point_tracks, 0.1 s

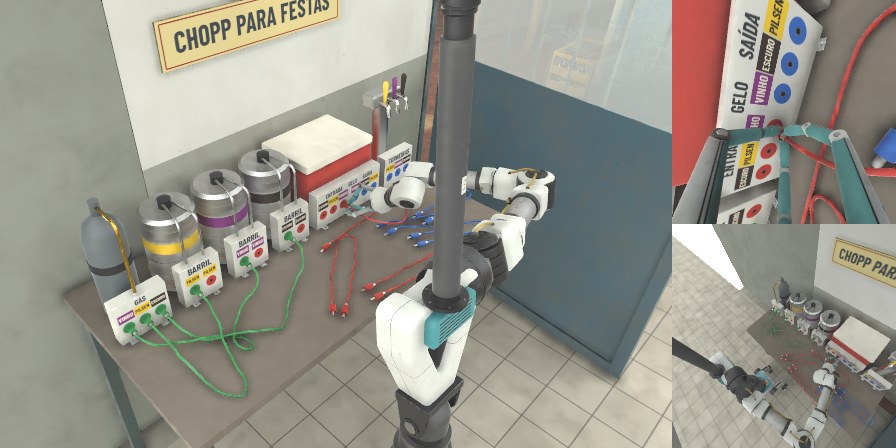R 53 -60 1918, -58 10 81, 19 98 1, 12, tips 0 -13 198, 8 2 198, -13 8 199. Base. Camera 1973, 1 -79 -61
0: (372.8, 200.7, 1.821)
1: (349.6, 200.9, 1.917)
2: (351.4, 210.0, 1.918)
3: (0.000, -0.013, 0.198)
4: (0.008, 0.002, 0.198)
5: (-0.013, 0.008, 0.199)
base: (0.000, 0.000, 0.000)

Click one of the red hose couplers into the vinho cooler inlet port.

0: (372.3, 196.7, 1.815)
1: (349.5, 197.2, 1.915)
2: (353.7, 213.0, 1.911)
3: (0.000, -0.024, 0.199)
4: (0.022, 0.013, 0.199)
5: (-0.022, 0.012, 0.200)
